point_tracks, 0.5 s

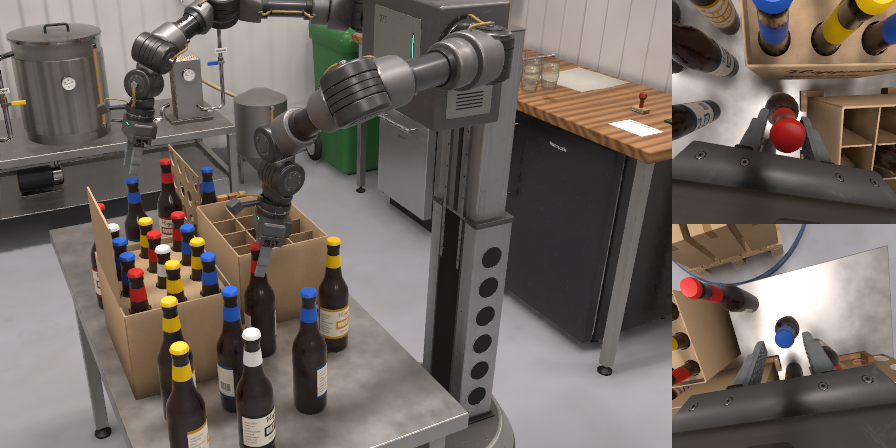R -505 -143 1854, -23 92 32, -46 -39 80, 50. L -162 86 1577, -25 89 38, -22 -43 88, 42. Base. Camera 988, 0 -90 -44
0: (137.6, 118.2, 1.816)
1: (133.7, 169.9, 1.825)
2: (126.9, 160.5, 1.882)
10: (270.6, 212.6, 1.531)
11: (256.0, 256.9, 1.604)
12: (259.8, 271.2, 1.549)
base: (0.000, 0.000, 0.000)

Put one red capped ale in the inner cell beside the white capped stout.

0: (137.6, 118.2, 1.815)
1: (133.7, 169.9, 1.825)
2: (126.9, 160.5, 1.882)
10: (270.3, 205.0, 1.524)
11: (256.9, 254.5, 1.578)
12: (258.1, 259.0, 1.560)
